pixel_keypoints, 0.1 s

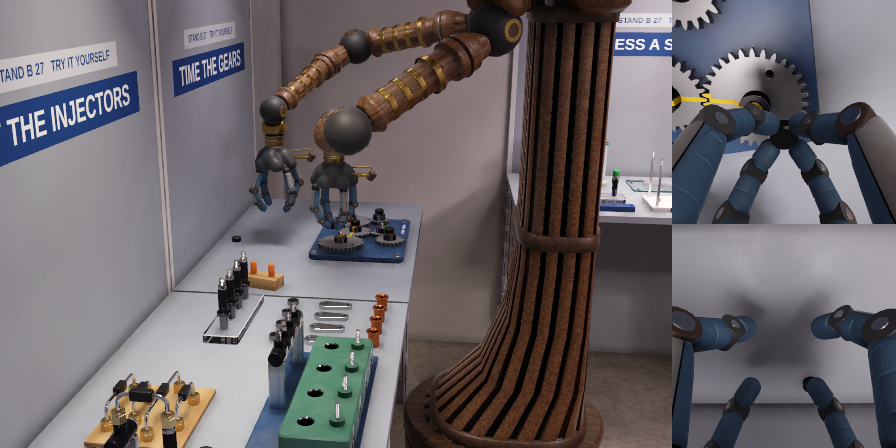R -178 -64 2410, 2 96 28, -80 18 -57, 77, tips 0 -48 179, 48 0 179, 0 49 179, -49 0 179. L -4 -4 2248, 0 96 28, 45 25 -86, 20, tips 0 20 177, 20 0 177, 0 -20 177, -20 0 176. Base. Camera 742, 0 -96 -29

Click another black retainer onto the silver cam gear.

R425412496441465497411473495t500500500i500500500m500500500r500501499 L502432510505495513500492507t500477486i467501477m501533478r532499479 B500500500
